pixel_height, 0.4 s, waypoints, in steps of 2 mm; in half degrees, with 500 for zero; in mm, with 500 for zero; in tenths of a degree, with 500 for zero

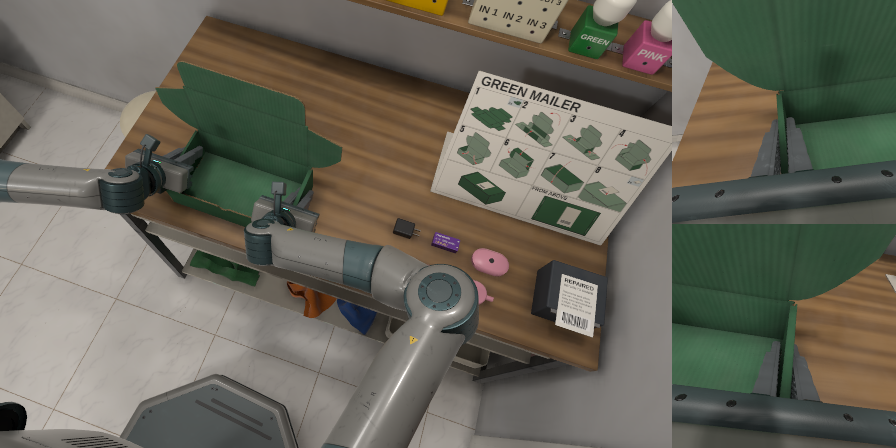R -29 913 482, 25 64 72, 95 0 -32, 14. L -294 892 583, 27 60 75, 94 -1 -33, 9. Base. Camera 1659, 4 91 41, 100 -5 0

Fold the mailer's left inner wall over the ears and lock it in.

R305195368506500497499 L196157366500498501498 B500500500
